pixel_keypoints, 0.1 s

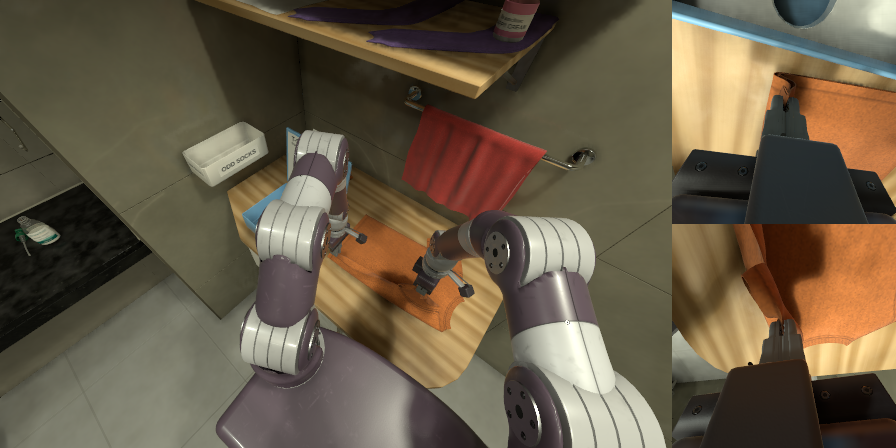R 246 184 779, 0 61 79, 62 -62 48, 3. L -2 91 931, 0 61 80, 61 -63 48, 4. Base. Head 35 52. Camera 1693, 0 -61 -79

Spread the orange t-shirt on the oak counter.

R599574483586607488588601482 L500515488501543486498547492 B513508504
